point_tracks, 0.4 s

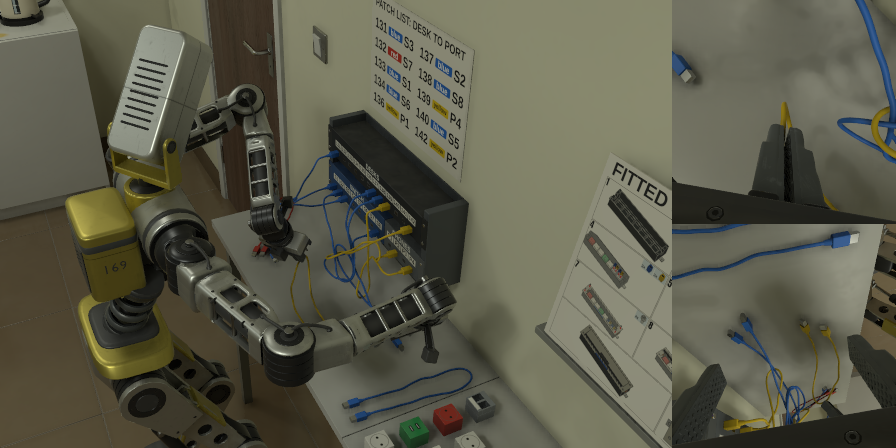R 130 220 1533, -22 42 88, -90 25 -35, 100. L -91 80 1869, 31 43 85, 86 26 -44, 3. Base. Camera 1245, 0 -82 -57
0: (418.3, 313.0, 1.427)
1: (425.1, 323.0, 1.554)
2: (373.0, 340.8, 1.512)
10: (280.3, 235.3, 1.767)
11: (302.2, 256.6, 1.864)
12: (294.3, 254.0, 1.874)
base: (0.000, 0.000, 0.000)

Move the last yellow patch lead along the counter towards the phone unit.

0: (418.3, 313.0, 1.428)
1: (425.1, 323.0, 1.554)
2: (373.0, 340.8, 1.512)
10: (281.8, 242.9, 1.806)
11: (297.8, 267.5, 1.902)
12: (290.6, 265.8, 1.909)
